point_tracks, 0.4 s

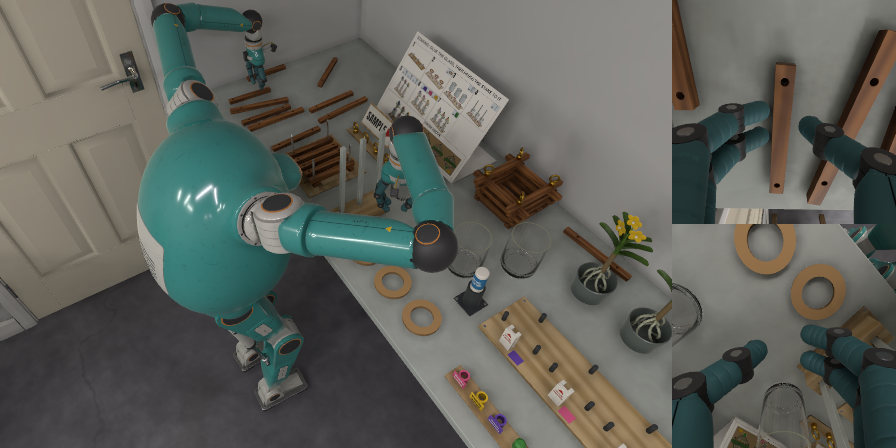R 150 -48 1293, -1 64 77, -97 -18 14, 25, tips 0 -22 146, 12 21 147, -12 20 146. L -279 -510 1859, -1 63 77, 51 67 -54, 22, tips 0 20 145, 12 -19 146, -12 -19 146. Base. Camera 1178, 1 -63 -78
0: (400.0, 169.5, 1.200)
1: (404.0, 205.4, 1.290)
2: (386.0, 202.3, 1.296)
3: (0.000, -0.022, 0.146)
4: (0.012, 0.021, 0.147)
5: (-0.012, 0.020, 0.146)
10: (254.1, 51.7, 1.766)
11: (260.2, 84.4, 1.847)
12: (255.1, 78.3, 1.870)
13: (0.000, 0.020, 0.145)
14: (0.012, -0.019, 0.146)
15: (-0.012, -0.019, 0.146)
base: (0.000, 0.000, 0.000)

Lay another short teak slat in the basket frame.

0: (400.2, 169.5, 1.200)
1: (404.1, 205.5, 1.290)
2: (386.2, 202.4, 1.296)
3: (0.000, -0.021, 0.146)
5: (-0.012, 0.021, 0.146)
10: (253.7, 51.5, 1.769)
11: (259.7, 84.1, 1.851)
12: (254.6, 77.8, 1.873)
